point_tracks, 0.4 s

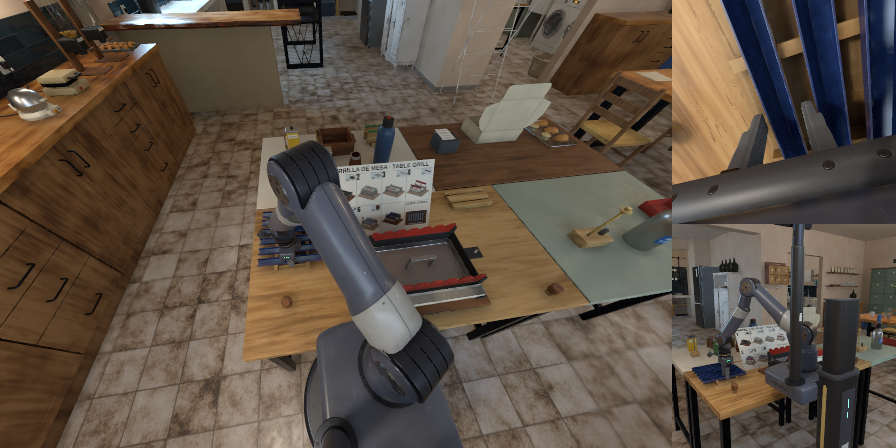R -169 131 855, 0 62 79, -11 -78 61, 39. Base. Head -8 52. Camera 793, 0 -61 -79
0: (285.4, 239.8, 0.760)
1: (290.7, 264.3, 0.836)
2: (290.8, 250.6, 0.873)
base: (0.000, 0.000, 0.000)
head: (-0.139, 0.908)

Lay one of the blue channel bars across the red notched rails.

0: (285.6, 240.8, 0.764)
1: (290.9, 265.0, 0.841)
2: (291.0, 251.4, 0.877)
head: (-0.139, 0.910)
